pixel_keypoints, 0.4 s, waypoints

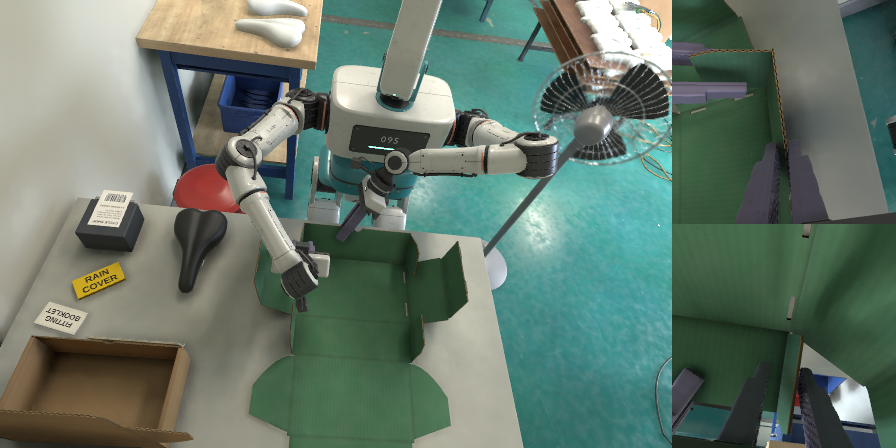R -90 58 1073, -6 -22 97, -99 -10 -8, 30. L 15 27 1111, -54 70 47, -1 -56 83, 10. Base. Camera 1781, 12 -57 -81

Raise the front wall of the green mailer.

R465544483477531487454529486 L529468494504511493505518499
